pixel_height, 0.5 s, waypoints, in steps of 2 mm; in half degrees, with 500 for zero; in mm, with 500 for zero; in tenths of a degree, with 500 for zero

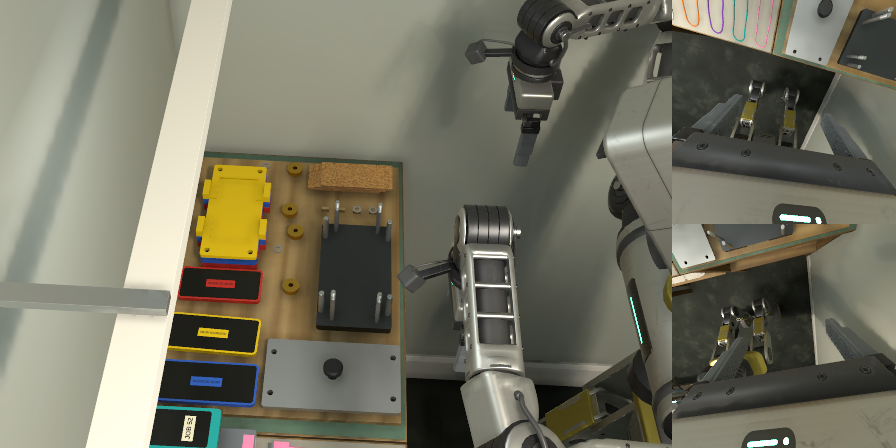R 315 942 994, 0 100 0, 1 0 100, 110. L 211 1028 689, 0 100 0, 1 0 100, 110. Base. Camera 2103, 3 76 65, 100 -4 0

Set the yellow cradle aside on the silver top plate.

R516130581 L458326538 B585501513
